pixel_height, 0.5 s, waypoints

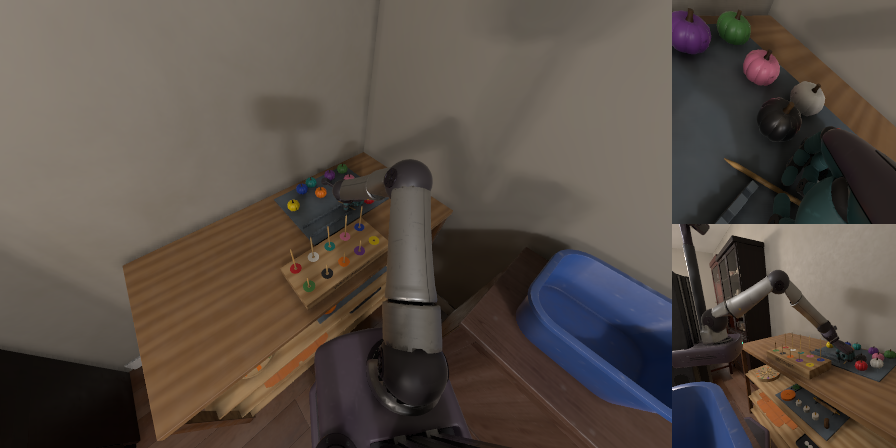R 63 749 723, -8 99 6, 59 0 81, 2, tips 18 34 107, 18 59 108, 6 43 74, -10 40 66, -22 39 60. Base. Head -8 50. Camera 759, 0 77 64, 100 0 0

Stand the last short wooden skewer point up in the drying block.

R348207002500500500498t500504500i501495500m500500500r500500500l500500500 B500500500
